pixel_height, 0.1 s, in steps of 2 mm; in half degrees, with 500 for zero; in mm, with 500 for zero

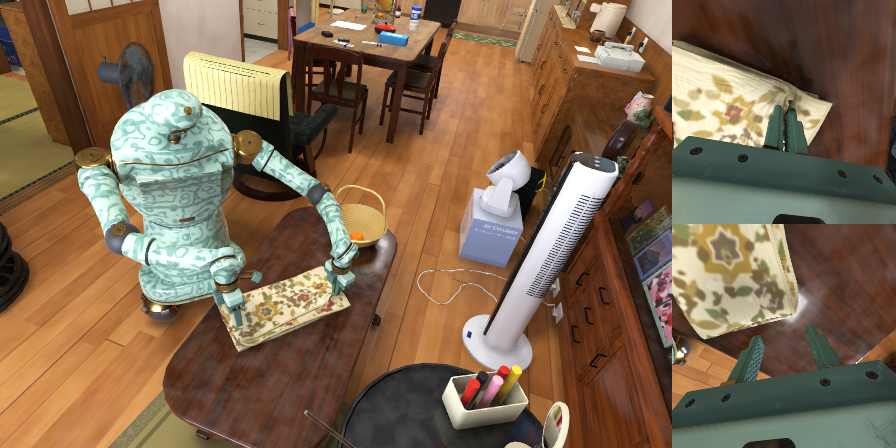R -222 1002 787, 10 99 -8, 52 -12 -84, 56. L 95 1091 992, -4 100 4, 64 6 -77, 4. Camera 1598, 5 62 78, 100 -9 0

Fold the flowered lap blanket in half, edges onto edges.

R234315298 L336289256500500500496
